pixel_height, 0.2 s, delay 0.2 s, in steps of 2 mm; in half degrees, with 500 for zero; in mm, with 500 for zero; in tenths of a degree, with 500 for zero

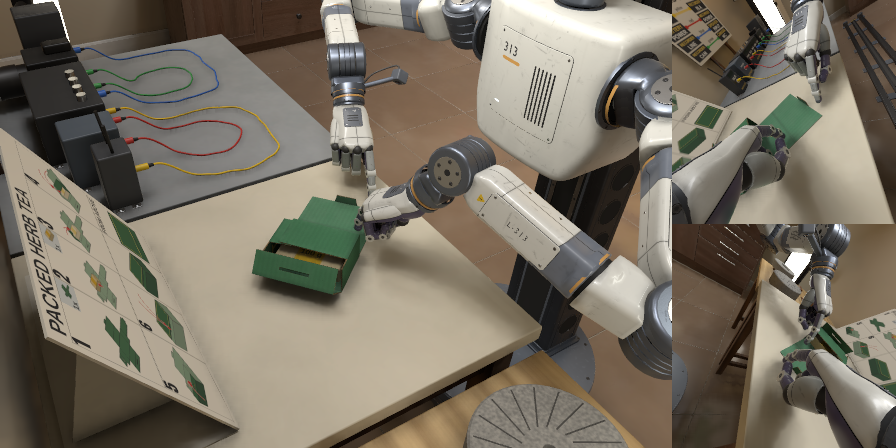R 49 649 940, 1 99 -11, 10 -11 -99, 0, tips 33 78 94, 29 110 122, 5 40 64, -10 37 59, -22 38 55. L 89 636 736, 0 100 0, 86 0 -50, 0, tips 33 -79 95, 29 -110 121, 6 -40 64, -10 -38 59, -22 -37 54. Base. Camera 1462, 0 63 78, 100 -1 0

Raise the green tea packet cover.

R363186399500503500500t500499500i500500499m500500500r500500500l500500500 L388256401500502500500i500500500m500500500r500500500l500500500 B500500500
